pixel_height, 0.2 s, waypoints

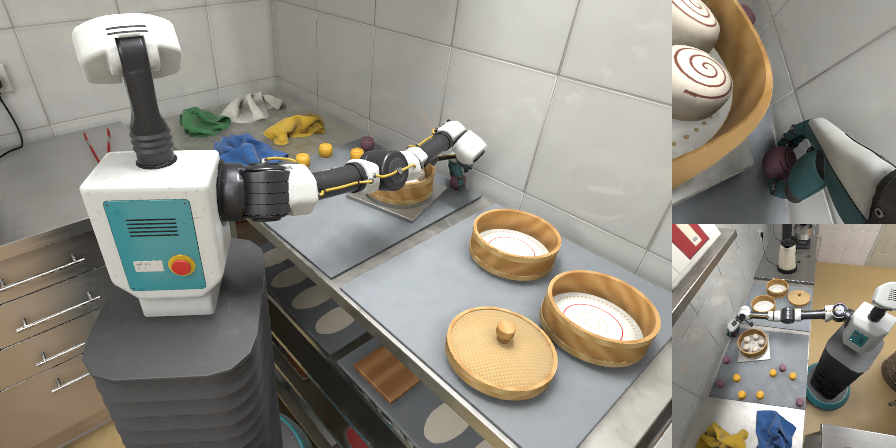R 398 723 1267, 23 96 15, -5 -14 99, 44, tips 15 16 125, 24 75 126, 7 75 126, -10 40 66, -21 39 60. Base. Camera 759, 1 58 82, 100 -1 0

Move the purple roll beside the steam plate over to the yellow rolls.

R457179036500500500485t501507499i499497500m500498499r500500499l499500499 B500500500
